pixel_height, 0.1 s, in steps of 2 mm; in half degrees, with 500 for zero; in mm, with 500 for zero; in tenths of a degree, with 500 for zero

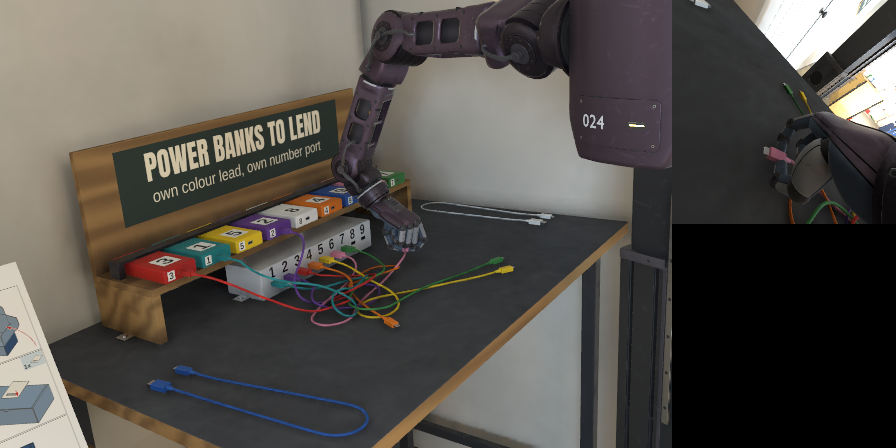R 95 466 1322, 0 100 0, 86 0 -50, 1, tips 15 28 90, 21 46 91, 6 38 53, -9 36 47, -18 35 42. Base. Camera 1322, -2 29 96, 100 9 0

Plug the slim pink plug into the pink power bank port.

R414243434500499500499t504509496i496491493m500500500r500500500l500500500 B500500500
